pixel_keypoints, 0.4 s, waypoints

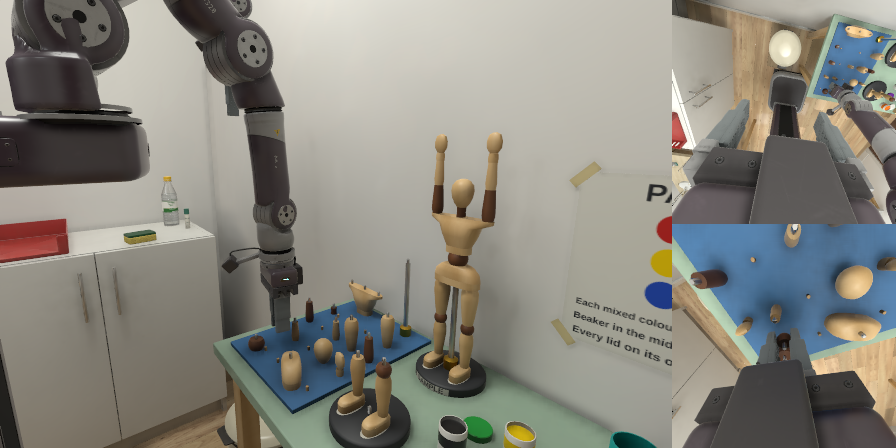R -111 197 722, 1 98 21, 42 19 -89, 19. L -229 -278 873, 0 98 21, 61 16 -77, 94. Base. Camera 400, 0 -98 -21

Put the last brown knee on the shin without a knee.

R486540302486640301489647318 L402249499 B500500500
